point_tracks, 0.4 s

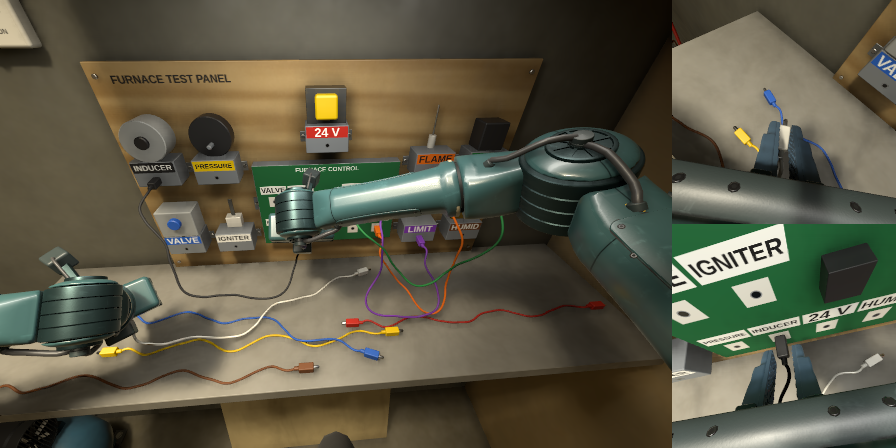R -68 24 579, -8 18 98, 100 -3 8, 20. L -360 146 463, -45 26 85, 77 -36 52, 12. Base. Head 0 35. Camera 479, 0 -81 -58
0: (300.5, 224.7, 0.461)
1: (293.9, 234.7, 0.577)
2: (312.6, 234.2, 0.580)
10: (105.3, 309.3, 0.360)
11: (134.8, 303.5, 0.471)
12: (112.9, 313.3, 0.454)
base: (0.000, 0.000, 0.000)
head: (0.000, 0.619)

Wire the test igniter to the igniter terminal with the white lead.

0: (297.6, 221.4, 0.442)
1: (293.5, 232.4, 0.559)
2: (312.7, 232.7, 0.561)
10: (105.3, 309.2, 0.361)
11: (130.9, 305.3, 0.468)
12: (117.1, 311.5, 0.458)
